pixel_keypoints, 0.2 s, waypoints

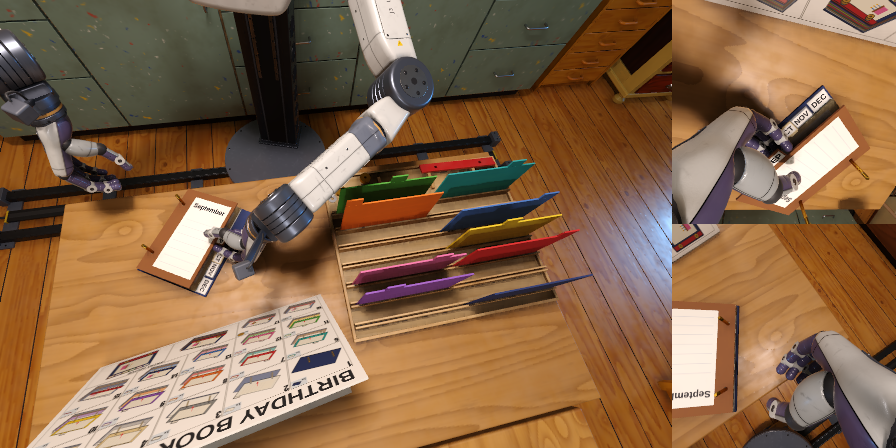R -430 -97 610, 54 24 81, -63 75 20, 31, tips 15 24 124, 21 70 125, 4 70 125, -13 71 121, -27 73 109. L -244 33 624, -92 -14 37, -20 -64 -74, 30, tips 15 -27 124, 21 -68 125, 3 -76 127, -13 -70 122, -28 -70 109. Base. Camera 656, 8 -39 -92

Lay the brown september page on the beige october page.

R204387500289413501278439499t500500500i500500500l500500500 L438540450383514476396535467t501500500i500501500m500504499r500502500l500500500
